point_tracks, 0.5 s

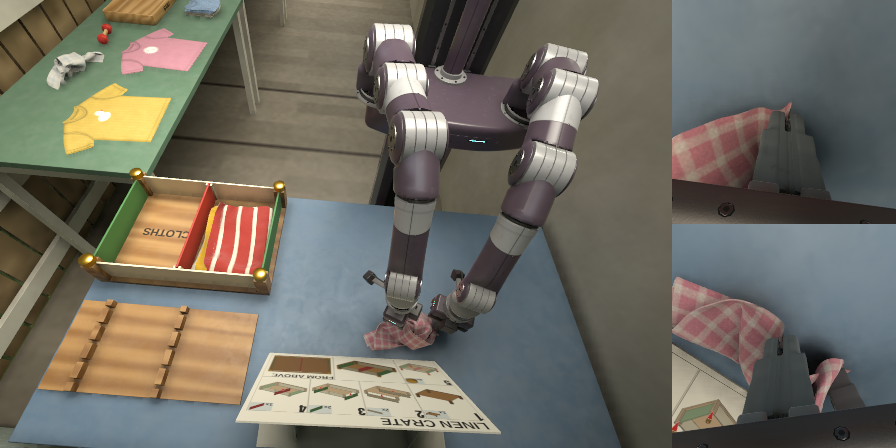R 163 239 796, 14 55 82, 50 -76 43, 2. L 274 270 840, -9 54 84, 91 38 -14, 2. Base. Camera 1644, 6 -55 -83
0: (400.3, 299.9, 0.697)
1: (396.9, 320.1, 0.791)
2: (400.5, 312.4, 0.801)
10: (454.6, 309.0, 0.740)
11: (440.2, 324.4, 0.839)
12: (432.3, 320.9, 0.842)
base: (0.000, 0.000, 0.000)

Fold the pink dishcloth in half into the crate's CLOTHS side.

0: (406.3, 290.5, 0.677)
1: (398.3, 311.9, 0.772)
2: (401.1, 304.8, 0.782)
10: (470.4, 297.2, 0.697)
11: (453.8, 316.3, 0.794)
12: (446.9, 311.2, 0.800)
